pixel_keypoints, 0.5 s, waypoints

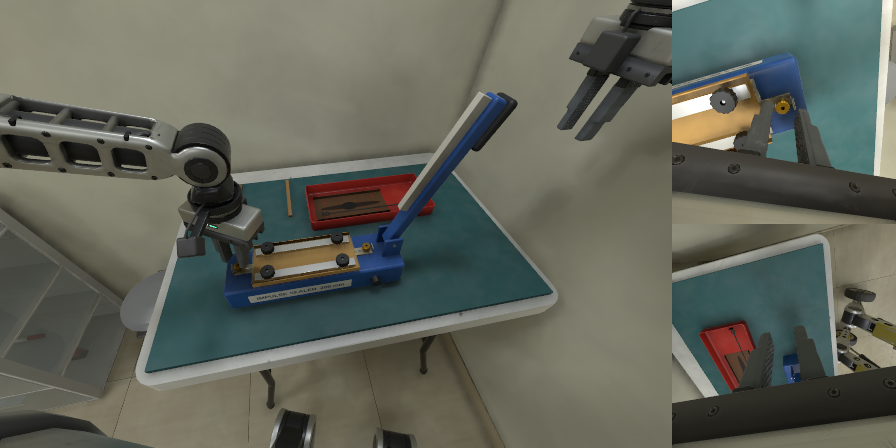R 358 -145 373, 0 68 73, 19 72 -67, 24. L -183 61 459, -10 69 71, -95 -27 14, 25. Base. Head 9 47. Camera 497, 0 -68 -73

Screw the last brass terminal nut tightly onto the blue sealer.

L345443390351519421393539405 B500500500 E499499
